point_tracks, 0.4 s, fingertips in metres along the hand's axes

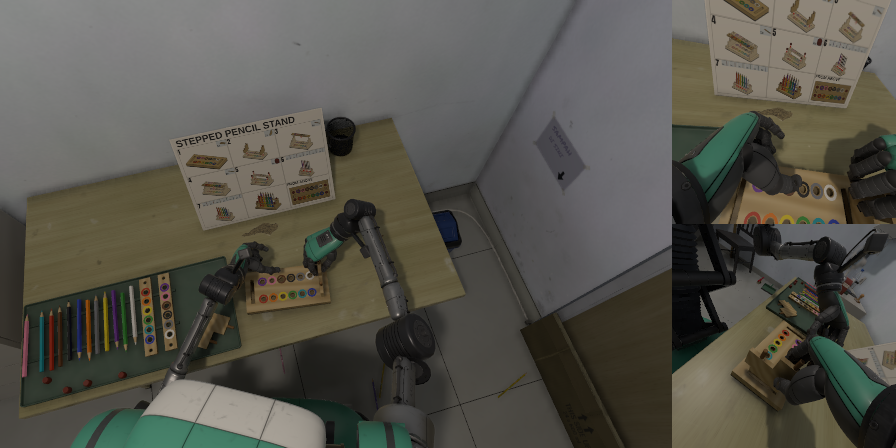R -43 122 1174, -4 60 80, -94 25 -23, 1, tips 17 39 123, 22 57 125, 5 53 125, -12 50 121, -28 51 109. L -180 95 1184, 68 14 72, 47 67 -57, 42, tips 15 -7 124, 15 -86 125, 6 -43 74, -10 -40 66, -21 -39 60. Base. Camera 1937, 1 -44 -90
0: (319.7, 243.0, 1.079)
1: (323.0, 267.0, 1.177)
2: (315.5, 269.2, 1.172)
3 thumb: (0.017, 0.039, 0.123)
4 index: (0.022, 0.057, 0.125)
5 middle: (0.005, 0.053, 0.125)
6 ring: (-0.012, 0.050, 0.121)
7 little: (-0.028, 0.051, 0.109)
10: (231.6, 254.0, 1.097)
11: (273.4, 266.3, 1.166)
12: (264.6, 249.9, 1.202)
13 thumb: (0.015, -0.007, 0.124)
14 index: (0.015, -0.086, 0.125)
15 middle: (0.006, -0.043, 0.074)
16 ring: (-0.010, -0.040, 0.066)
17 little: (-0.021, -0.039, 0.060)
base: (0.000, 0.000, 0.000)

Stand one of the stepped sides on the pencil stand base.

0: (319.7, 244.4, 1.084)
1: (322.7, 268.2, 1.182)
2: (315.7, 270.2, 1.178)
3 thumb: (0.017, 0.079, 0.099)
4 index: (0.019, 0.031, 0.112)
5 middle: (0.005, 0.039, 0.118)
6 ring: (-0.011, 0.045, 0.119)
10: (232.4, 254.2, 1.097)
11: (274.0, 266.3, 1.167)
12: (265.1, 249.9, 1.202)
14 index: (0.015, -0.087, 0.125)
15 middle: (0.007, -0.043, 0.074)
16 ring: (-0.010, -0.040, 0.065)
17 little: (-0.021, -0.039, 0.059)
